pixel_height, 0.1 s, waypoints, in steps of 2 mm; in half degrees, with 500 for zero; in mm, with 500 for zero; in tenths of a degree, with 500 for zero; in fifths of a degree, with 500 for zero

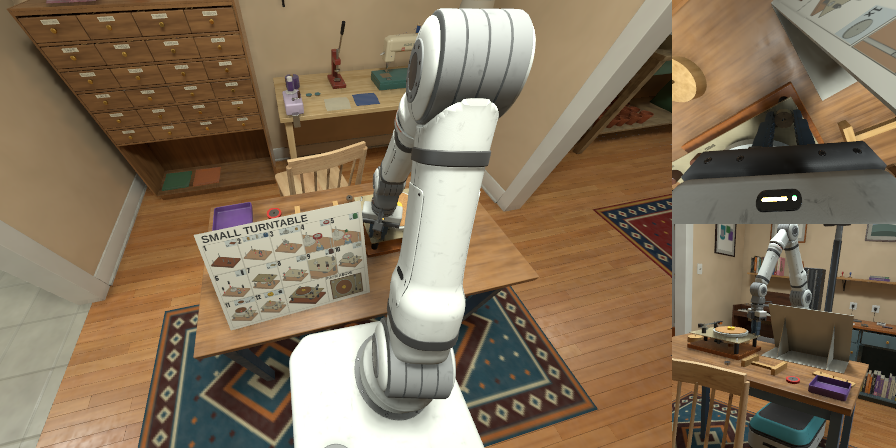R 132 644 471, 0 100 0, -98 0 21, 26. Base. Head -11 51. Camera 1546, 0 78 62, 100 0 0

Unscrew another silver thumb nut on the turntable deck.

R376233451501501500510 B500500500 E501500
